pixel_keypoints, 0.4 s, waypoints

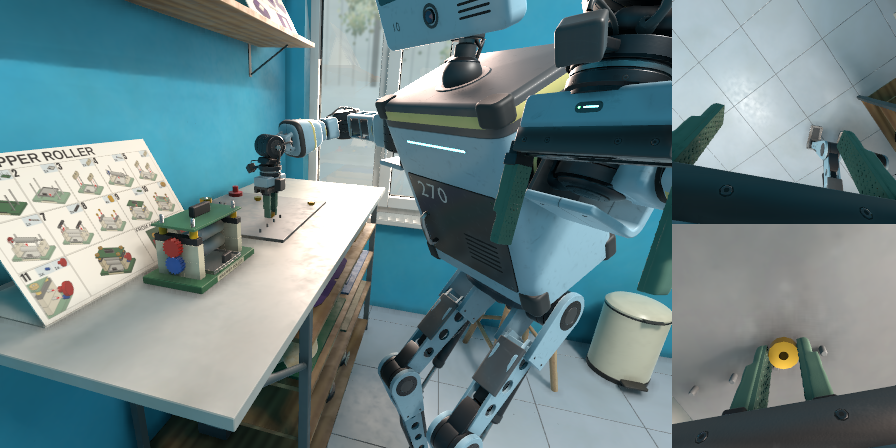R -208 -36 1136, -4 95 31, 36 -28 89, 26. L 185 21 287, -18 97 16, -43 -23 88, 110. Base. Camera 370, 4 -95 -32

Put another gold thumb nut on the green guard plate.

R430394462429454474432452455 L774307499 B500500500
